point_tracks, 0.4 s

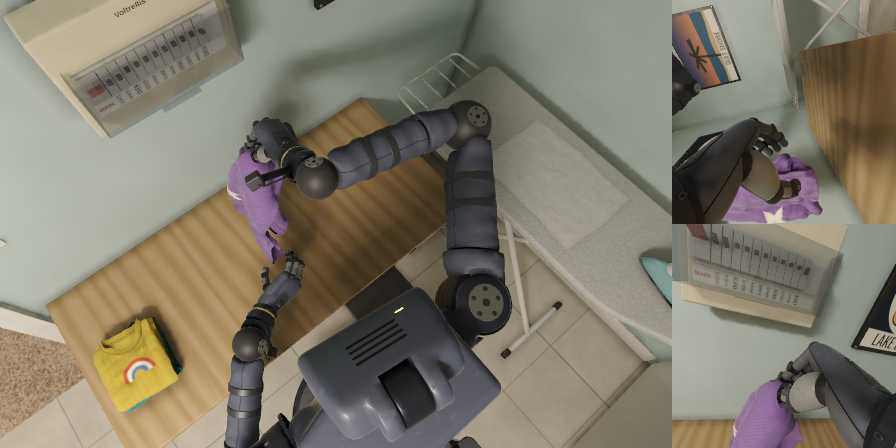R -172 -151 920, -52 12 85, -25 -97 -2, 0, tips 15 37 125, 21 51 126, 3 46 124, -13 47 122, -28 49 110. L -142 105 1127, -29 -63 72, -92 39 -2, 51, tips 15 -14 124, 21 -80 125, 4 -80 125, -13 -81 122, -27 -83 109. Base. Camera 1266, 0 -38 -92
0: (274.5, 131.4, 0.819)
1: (251.7, 153.4, 0.920)
2: (249.2, 143.8, 0.920)
3: (0.015, 0.037, 0.125)
4: (0.021, 0.051, 0.126)
5: (0.003, 0.046, 0.124)
6: (-0.013, 0.047, 0.122)
7: (-0.028, 0.049, 0.110)
10: (288.2, 301.5, 1.041)
11: (264.7, 270.8, 1.127)
12: (291.2, 259.5, 1.128)
13: (0.015, -0.014, 0.124)
14: (0.021, -0.080, 0.125)
15: (0.004, -0.080, 0.125)
16: (-0.013, -0.081, 0.122)
17: (-0.027, -0.083, 0.109)
base: (0.000, 0.000, 0.000)

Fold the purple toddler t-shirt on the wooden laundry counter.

0: (274.2, 131.3, 0.819)
1: (251.5, 153.3, 0.920)
2: (248.9, 143.8, 0.920)
3: (0.019, 0.072, 0.107)
4: (0.019, 0.029, 0.116)
5: (0.005, 0.039, 0.120)
7: (-0.028, 0.050, 0.110)
10: (282.2, 279.6, 1.068)
11: (256.0, 253.8, 1.151)
12: (281.5, 241.3, 1.158)
13: (0.015, -0.013, 0.124)
17: (-0.028, -0.083, 0.109)
